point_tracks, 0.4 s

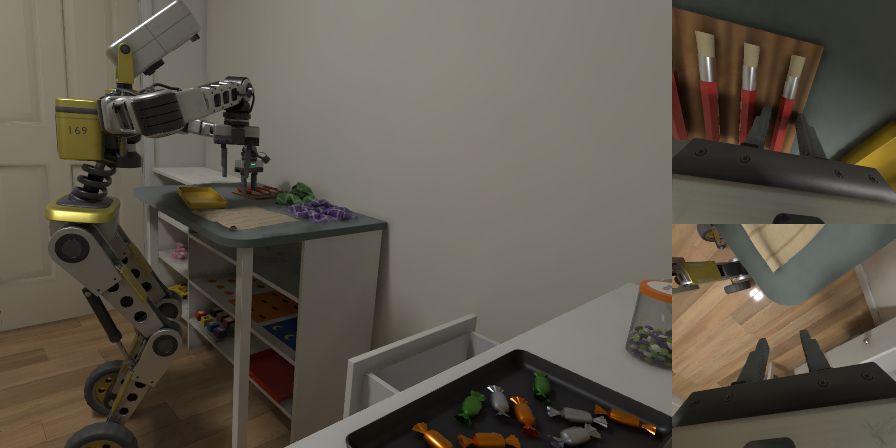R -261 -134 1189, -7 97 23, 95 0 31, 44. L -357 -139 1869, -7 97 23, -66 12 -74, 35. Base. Camera 1142, 7 -97 -23
0: (235.7, 124.6, 1.162)
1: (221.8, 171.2, 1.179)
2: (247.0, 172.1, 1.199)
10: (248.4, 159.5, 1.842)
11: (242.1, 189.4, 1.849)
12: (252.9, 188.4, 1.889)
base: (0.000, 0.000, 0.000)

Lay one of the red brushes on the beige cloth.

10: (248.4, 160.5, 1.842)
11: (242.2, 190.4, 1.850)
12: (253.0, 189.4, 1.890)
